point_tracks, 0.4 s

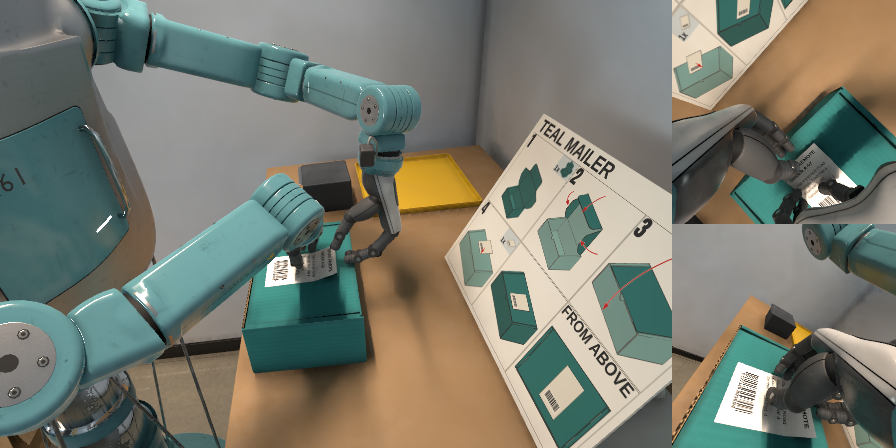R -54 46 722, -2 69 72, 22 -70 68, 23, tips 16 28 123, 21 65 126, 5 66 125. L 14 39 702, -69 65 32, -72 -61 -33, 15, tips 15 -33 124, 21 -61 126, 4 -64 126. Base. Camera 512, -9 -85 -52
0: (298.9, 196.9, 0.635)
1: (297.9, 261.7, 0.707)
2: (305.0, 242.0, 0.736)
3: (0.016, 0.028, 0.123)
4: (0.021, 0.065, 0.126)
5: (0.005, 0.066, 0.125)
10: (400.3, 197.0, 0.663)
11: (335.7, 241.3, 0.697)
12: (351.5, 254.3, 0.708)
13: (0.015, -0.033, 0.124)
14: (0.021, -0.061, 0.126)
15: (0.004, -0.064, 0.126)
base: (0.000, 0.000, 0.000)

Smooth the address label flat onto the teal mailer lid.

0: (299.1, 209.3, 0.640)
1: (294.7, 279.8, 0.701)
2: (306.6, 247.2, 0.749)
3: (0.016, 0.001, 0.125)
10: (404.0, 198.1, 0.665)
11: (339.1, 242.0, 0.697)
12: (355.0, 255.2, 0.709)
15: (0.004, -0.066, 0.127)
